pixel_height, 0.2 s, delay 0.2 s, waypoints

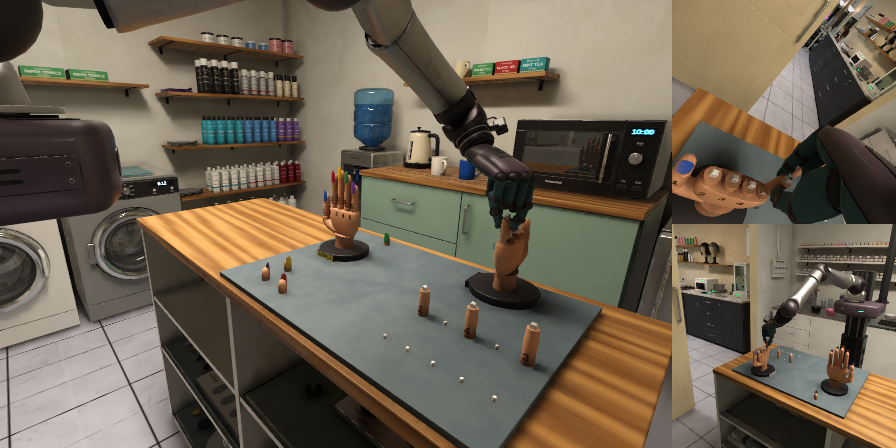R 294 171 585, 3 99 -10, 49 -10 -87, 2, tips 14 36 124, 15 61 125, 7 45 62, -10 43 56, -22 42 51. Base. Camera 333, 0 29 96, 100 0 0

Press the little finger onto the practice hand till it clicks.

R504222159498500501499t504517494i503482493m500500501r500500500l501499500 B500500500
